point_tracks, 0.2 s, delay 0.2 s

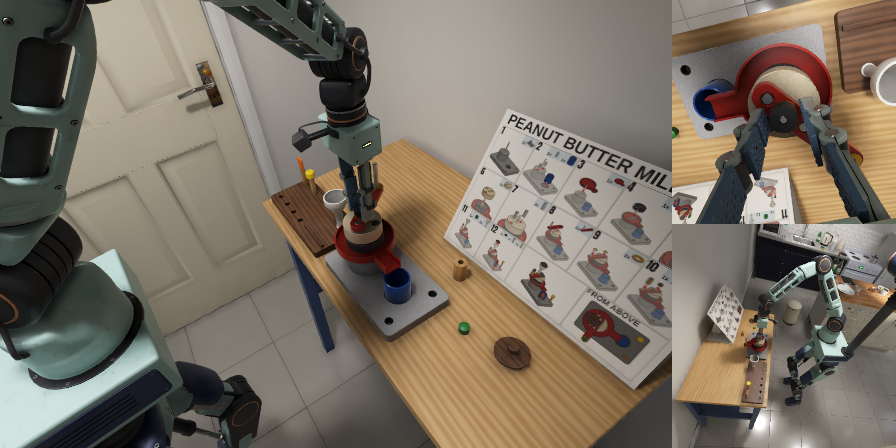R 46 -36 716, 15 73 66, -53 -50 68, 34. Base. Camera 640, -16 -73 -67
0: (351.3, 149.9, 0.637)
1: (367.6, 210.9, 0.698)
2: (351.2, 197.5, 0.735)
base: (0.000, 0.000, 0.000)

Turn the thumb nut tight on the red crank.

0: (351.7, 153.5, 0.641)
1: (366.8, 212.0, 0.707)
2: (352.7, 201.9, 0.735)
